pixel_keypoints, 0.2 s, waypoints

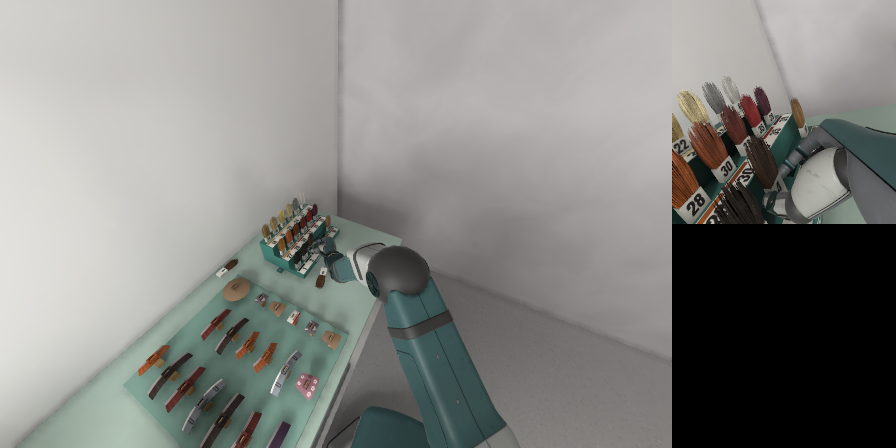R -94 88 908, -77 9 63, 47 -59 66, 10, tips 15 30 124, 15 65 125, 7 44 66. Base. Head 28 42. Camera 727, 0 -74 -67

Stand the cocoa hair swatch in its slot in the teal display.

R499532506475535511477530502t500504499i501496499m500500500 E501500
